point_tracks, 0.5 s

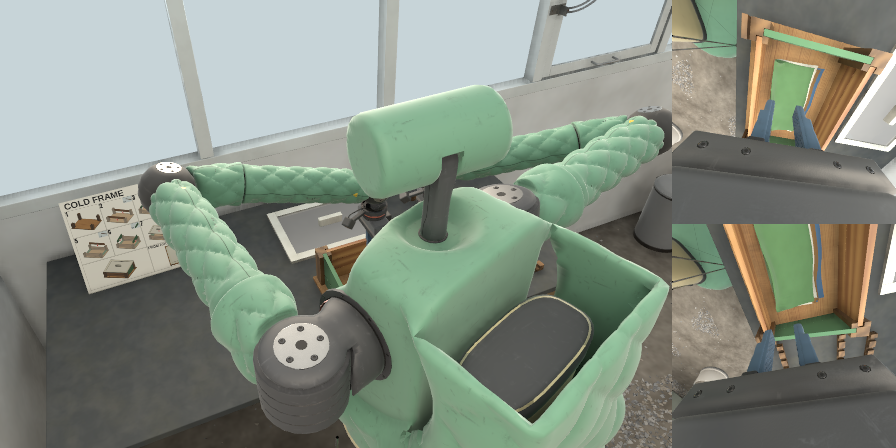R 270 19 1509, 3 77 64, -39 -58 72, 28. L 103 67 1459, 3 77 64, -39 -58 72, 27. Base. Camera 1235, -3 -77 -63
0: (433.5, 195.8, 1.433)
1: (434.1, 234.6, 1.492)
2: (425.3, 224.7, 1.527)
10: (373.0, 213.1, 1.382)
11: (368.6, 242.1, 1.476)
12: (376.1, 252.4, 1.442)
base: (0.000, 0.000, 0.000)

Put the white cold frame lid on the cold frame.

0: (433.7, 194.1, 1.429)
1: (434.4, 233.1, 1.488)
2: (425.5, 223.3, 1.523)
10: (372.9, 211.3, 1.378)
11: (368.5, 240.4, 1.471)
12: (376.0, 250.8, 1.438)
